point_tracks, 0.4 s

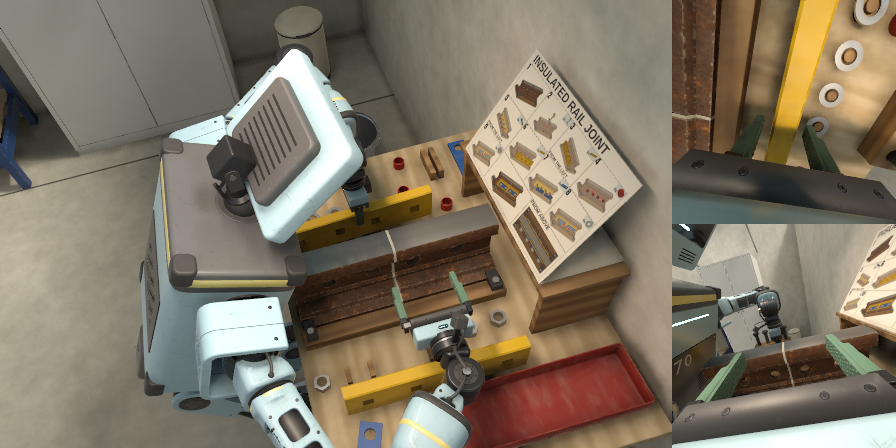R 179 126 1189, -24 -76 60, 97 -26 5, 110. L 53 -32 1560, 11 60 79, -28 -75 60, 54. Base. Camera 1316, -12 -60 -79
0: (444.4, 337.6, 1.117)
1: (392.7, 293.8, 1.186)
2: (454.5, 276.9, 1.193)
10: (351.1, 181.2, 1.465)
11: (351.0, 200.8, 1.582)
12: (359.5, 221.3, 1.537)
base: (0.000, 0.000, 0.000)

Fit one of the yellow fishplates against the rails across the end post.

0: (444.3, 337.7, 1.117)
1: (392.7, 293.9, 1.186)
2: (454.4, 276.9, 1.193)
10: (351.4, 181.7, 1.465)
11: (353.4, 206.4, 1.571)
12: (357.4, 216.1, 1.550)
